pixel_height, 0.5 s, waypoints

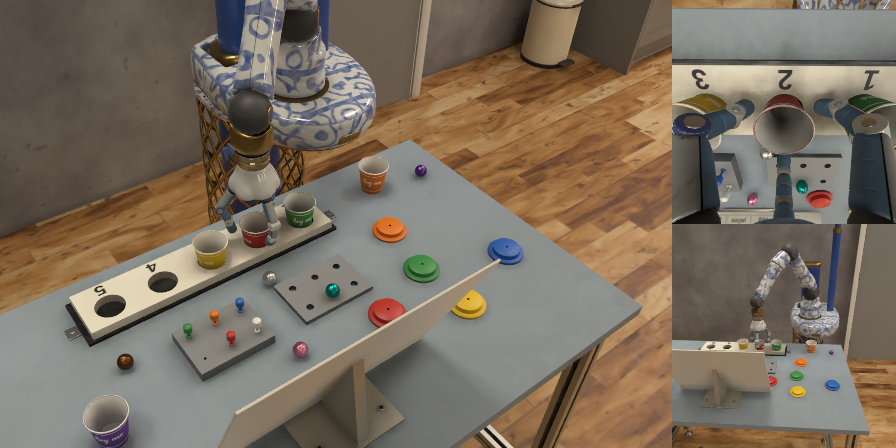R -120 887 994, 0 100 0, 99 0 13, 74, tips 0 -45 146, 39 23 147, -39 23 147. Base. Camera 949, 2 66 75, 100 -4 0

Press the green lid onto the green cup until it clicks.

R286203123500500500511t500494500i505503500m495503500
